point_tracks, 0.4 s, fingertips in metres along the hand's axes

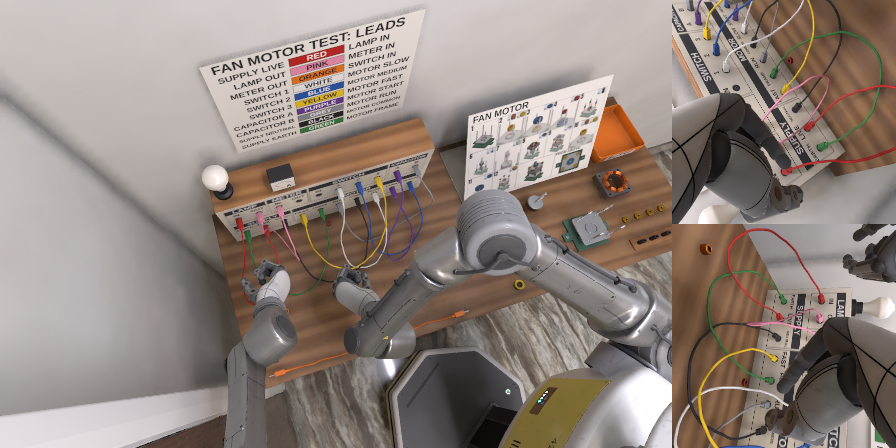R 50 127 1042, 21 -45 87, -96 -27 9, 9, tips 16 32 135, 16 69 136, 7 47 80, -10 43 72. L -195 124 972, -74 -21 64, -64 53 -56, 9, tips 16 -32 134, 17 -69 135, 7 -47 80, -11 -44 71. Base. Camera 1187, -1 -33 -94
0: (346.1, 303.2, 0.937)
1: (360.7, 275.3, 1.040)
2: (349.3, 272.0, 1.043)
3 thumb: (0.016, 0.032, 0.135)
4 index: (0.016, 0.069, 0.136)
5 middle: (0.007, 0.047, 0.080)
6 ring: (-0.010, 0.043, 0.072)
10: (285.3, 292.6, 0.894)
11: (246.6, 280.1, 0.963)
12: (256.0, 272.5, 0.980)
13 thumb: (0.016, -0.032, 0.134)
14 index: (0.017, -0.069, 0.135)
15 middle: (0.007, -0.047, 0.080)
16 ring: (-0.011, -0.044, 0.071)
base: (0.000, 0.000, 0.000)

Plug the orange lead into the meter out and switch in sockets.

0: (377.6, 310.9, 0.944)
1: (397.9, 287.9, 1.042)
2: (387.6, 281.7, 1.048)
3 thumb: (0.015, 0.033, 0.134)
10: (294.0, 300.5, 0.937)
11: (255.6, 296.2, 1.006)
12: (262.4, 286.2, 1.021)
13 thumb: (0.015, -0.032, 0.134)
14 index: (0.016, -0.069, 0.135)
16 ring: (-0.011, -0.044, 0.072)
